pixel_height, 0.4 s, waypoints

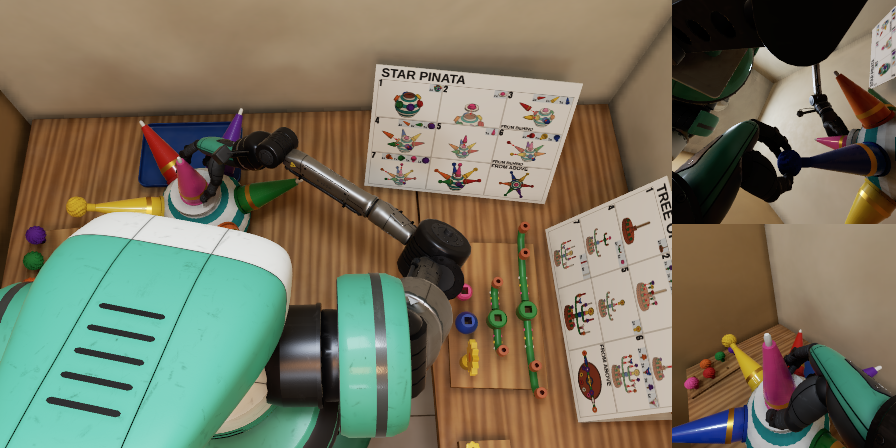R -282 1082 539, -53 75 -39, -59 0 80, 61, tips 15 9 124, 24 83 125, 6 85 125, -10 40 59, -21 39 53. L -376 1122 309, -9 -24 97, -68 73 12, 27, tips 9 -27 123, 24 -70 125, 5 -68 125, -10 -43 56, -22 -42 51. Base. Camera 1312, 0 92 38, 100 0 0

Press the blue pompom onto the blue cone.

R232162263505505483506t500498500i500504500m500502500r500500504l500500505 L138299188499500501485t508474492i498515496m500516495r500500500l501500500 B500500500
